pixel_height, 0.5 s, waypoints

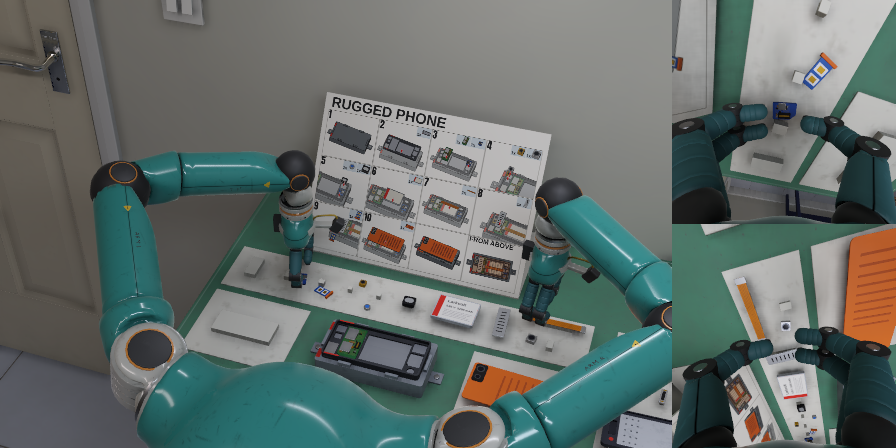R 321 1254 1264, 0 100 0, -50 -1 -86, 21, tips 0 -20 130, 12 18 131, -12 18 131. L -93 1312 1431, 0 100 1, -10 1 -100, 32, tips 0 25 130, 12 -24 131, -12 -24 131. Base. Camera 1331, -1 64 77, 100 2 0

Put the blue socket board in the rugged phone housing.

R542309077500500500501t500500500i500500500m500500500 L300278001501500499501t500500500i500499501m500499501 B500500500
